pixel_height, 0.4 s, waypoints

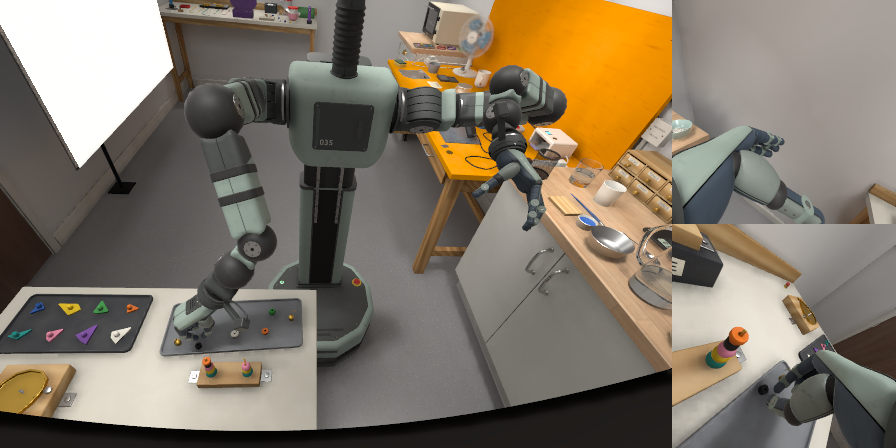R -232 644 320, 1 100 0, -95 1 -31, 0, tips 13 30 103, 14 46 103, 5 36 60, -8 34 54. L 328 332 427, -57 52 -64, -77 -8 63, 81, tips 13 10 103, 18 -89 104, 3 -89 105, -11 -90 102. Base. Camera 682, 6 68 73, 100 -9 0

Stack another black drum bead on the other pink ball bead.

R197342019500500500510t499493502i499509502m500500503r500500502 L502206351 B500500500
